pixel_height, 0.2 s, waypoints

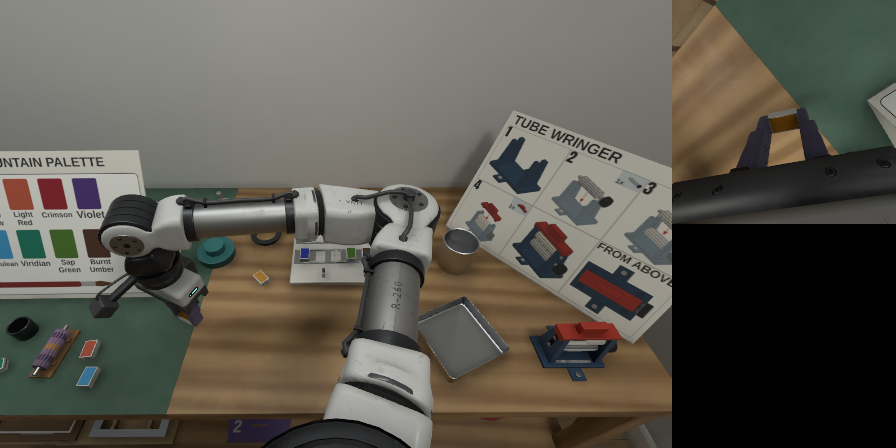R -266 531 307, -1 100 1, -90 -1 43, 31. Base. Head 0 45. Camera 604, 0 71 71, 100 0 0

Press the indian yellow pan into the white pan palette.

R216291073500526499469 B500500500
